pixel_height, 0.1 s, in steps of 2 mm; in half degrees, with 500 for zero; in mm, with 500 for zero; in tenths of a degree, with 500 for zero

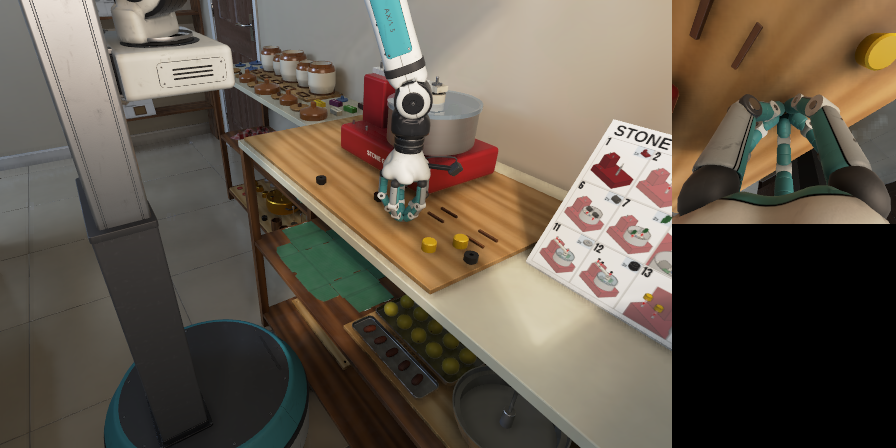R 147 471 811, 0 100 0, -94 0 -33, 11, tips 0 -12 145, 14 -5 146, 9 11 146, -8 11 146, -14 -5 146. Base. Camera 1347, 0 53 85, 100 0 0

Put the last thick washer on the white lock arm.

R394199446500500500489t500510494i482506488m490487490r511485490l517506489 B500500500
